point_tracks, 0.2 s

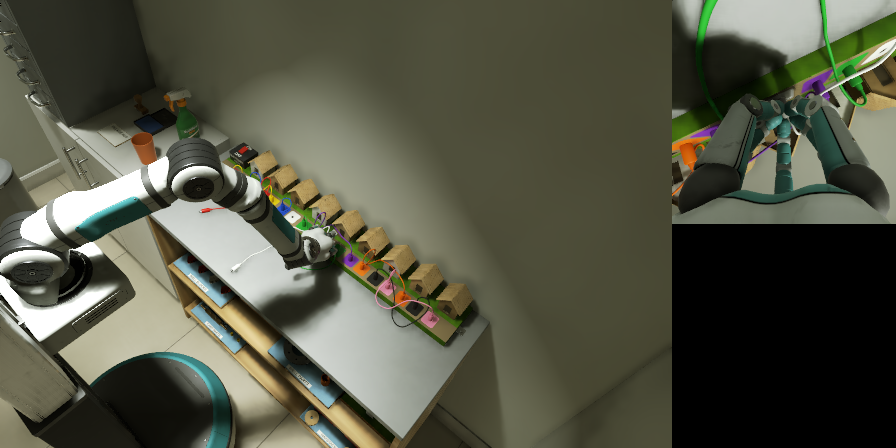R -34 53 1454, 25 -10 96, 26 -95 -17, 12, tips 0 -11 145, 11 -3 144, 8 13 146, -9 12 146, -10 -2 144. Base. Camera 1203, 6 -64 -77
0: (312.8, 245.4, 1.339)
1: (322.9, 244.6, 1.457)
2: (325.5, 235.1, 1.452)
3: (0.000, -0.011, 0.145)
4: (0.011, -0.003, 0.144)
5: (0.008, 0.013, 0.146)
6: (-0.009, 0.012, 0.146)
7: (-0.010, -0.002, 0.144)
base: (0.000, 0.000, 0.000)

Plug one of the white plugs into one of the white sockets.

0: (313.1, 245.5, 1.339)
1: (322.8, 244.9, 1.458)
2: (326.1, 233.1, 1.450)
3: (0.000, -0.020, 0.146)
4: (0.019, -0.007, 0.146)
5: (0.011, 0.017, 0.146)
6: (-0.011, 0.016, 0.146)
7: (-0.019, -0.006, 0.146)
